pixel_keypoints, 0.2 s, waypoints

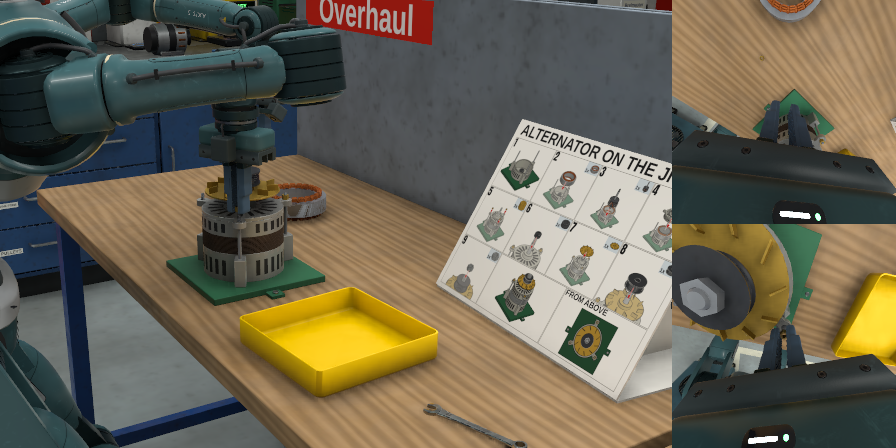R -151 -30 1374, -1 95 31, 87 16 -46, 9. L -141 -148 1603, -1 95 31, 89 15 -43, 14. Base. Camera 547, 1 -95 -31

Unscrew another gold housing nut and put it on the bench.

R409351481406464480417467483 L433287473441389474425386474 B500500500
